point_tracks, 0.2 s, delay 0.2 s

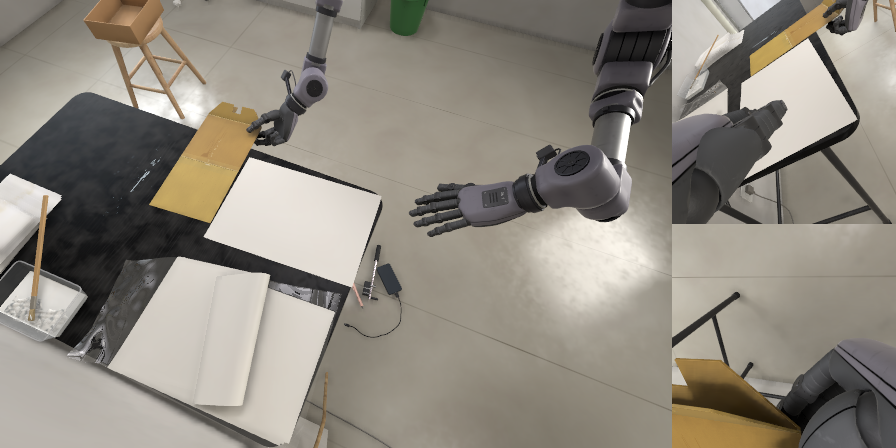R -241 -262 935, -88 42 -21, -1 44 90, 15, tips 15 31 124, 22 60 126, 5 63 125, -11 40 66, -27 37 60. L 262 -10 668, -1 44 90, 99 12 -5, 29, tips 55 -104 74, 30 -143 97, 5 -153 102, -20 -145 98, -44 -122 85. Base. Camera 726, 1 -44 -90
0: (289.6, 118.0, 0.961)
1: (250.3, 128.1, 0.919)
2: (253.0, 136.6, 0.951)
3: (0.015, 0.031, 0.124)
4: (0.022, 0.060, 0.126)
5: (0.005, 0.063, 0.125)
6: (-0.011, 0.040, 0.066)
7: (-0.027, 0.037, 0.060)
10: (486.8, 186.5, 0.560)
11: (473.9, 219.5, 0.667)
12: (449.8, 216.7, 0.669)
13: (0.055, -0.104, 0.074)
14: (0.030, -0.143, 0.097)
15: (0.005, -0.153, 0.102)
16: (-0.020, -0.145, 0.098)
17: (-0.044, -0.122, 0.085)
base: (0.000, 0.000, 0.000)

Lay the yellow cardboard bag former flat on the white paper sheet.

0: (288.7, 118.3, 0.960)
1: (249.8, 130.0, 0.924)
2: (251.6, 135.4, 0.944)
3: (0.015, 0.038, 0.124)
4: (0.021, 0.051, 0.125)
5: (0.005, 0.056, 0.125)
6: (-0.011, 0.040, 0.067)
10: (487.0, 186.5, 0.561)
11: (474.1, 219.4, 0.667)
12: (450.0, 216.6, 0.669)
